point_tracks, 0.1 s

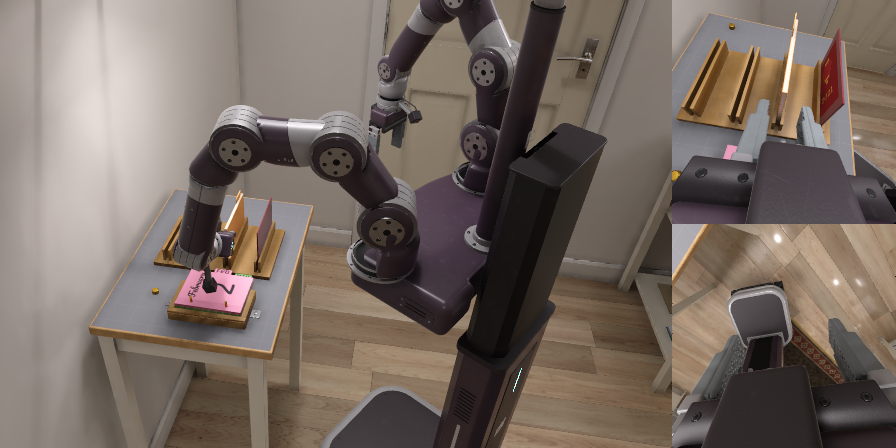R 126 -193 1576, -5 79 61, 64 -44 63, 94. L -260 29 1385, 5 -10 99, 99 12 -4, 33. Base. Camera 1018, 5 -79 -61
0: (388.8, 106.2, 1.503)
1: (370.4, 156.5, 1.540)
2: (396.6, 140.6, 1.612)
10: (206.7, 242.8, 1.266)
11: (231.9, 237.0, 1.384)
12: (208.9, 234.1, 1.386)
base: (0.000, 0.000, 0.000)

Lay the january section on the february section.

10: (203.9, 243.6, 1.271)
11: (231.1, 236.3, 1.387)
12: (208.4, 233.5, 1.391)
